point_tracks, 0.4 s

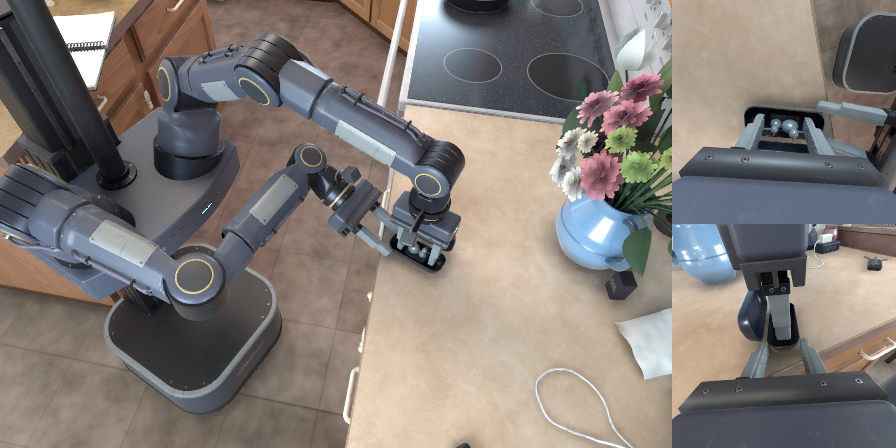R 109 31 949, 75 66 4, -55 66 -51, 45. L 156 50 922, 0 60 80, -83 -44 33, 56. Camera 791, 0 -60 -80
0: (344.7, 198.8, 0.945)
1: (398.5, 227.8, 0.966)
2: (382.2, 250.3, 0.933)
10: (426.3, 209.7, 0.826)
11: (399.2, 239.9, 0.934)
12: (434.4, 258.2, 0.909)

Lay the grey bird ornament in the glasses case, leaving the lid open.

0: (344.6, 199.2, 0.944)
1: (397.8, 229.1, 0.964)
2: (383.0, 249.7, 0.934)
10: (431.4, 185.8, 0.781)
11: (402.6, 220.4, 0.889)
12: (439.7, 239.1, 0.864)
